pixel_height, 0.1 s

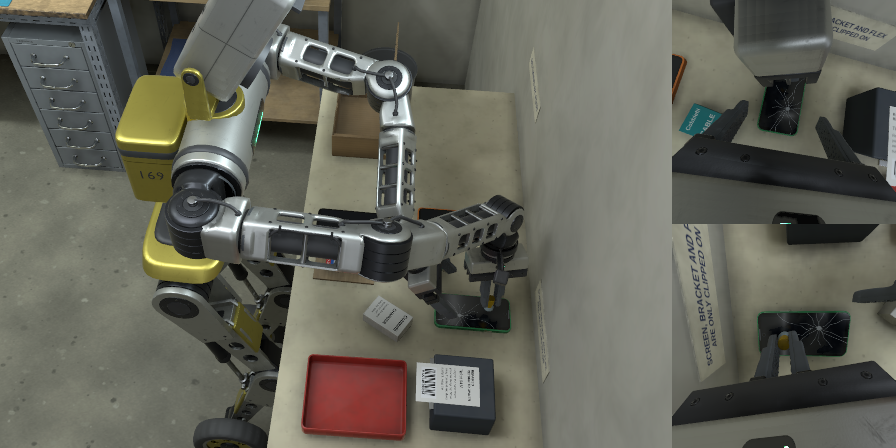R 313 1225 750, 3 97 -26, -99 0 -12, 15. L 229 1204 757, 58 81 -5, -9 0 -100, 95. Base. Camera 1286, 0 79 61, 100 0 0

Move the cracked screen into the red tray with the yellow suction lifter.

R490298061500500500485 L450291076500500500500 B500500500
